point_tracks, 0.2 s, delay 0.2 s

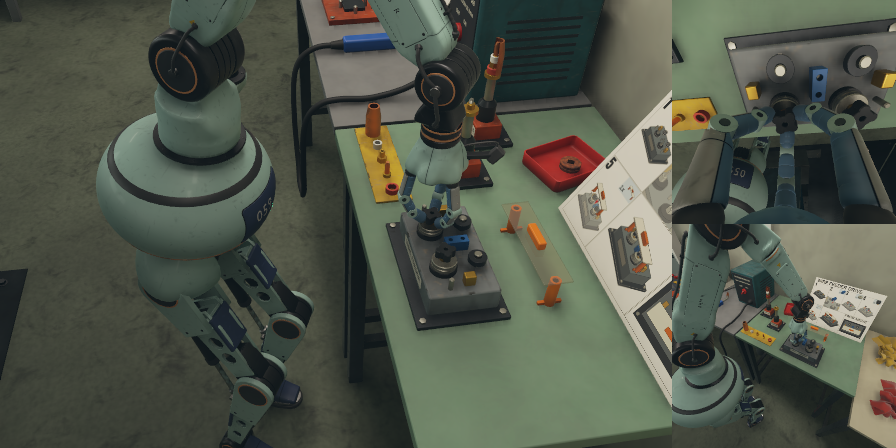R 154 -18 1100, 0 73 68, -45 61 -65, 21, tips 0 -20 147, 19 9 147, -10 11 144. Base. Camera 828, 0 -73 -68
0: (437.1, 152.7, 1.018)
1: (434.1, 204.7, 1.113)
2: (425.0, 219.8, 1.087)
3: (0.000, -0.020, 0.147)
4: (0.019, 0.009, 0.147)
5: (-0.010, 0.011, 0.144)
base: (0.000, 0.000, 0.000)

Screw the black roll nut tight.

0: (438.8, 152.2, 1.018)
1: (435.9, 208.1, 1.106)
2: (426.1, 215.5, 1.093)
3: (0.000, 0.002, 0.135)
4: (-0.008, -0.008, 0.129)
5: (0.003, -0.008, 0.132)
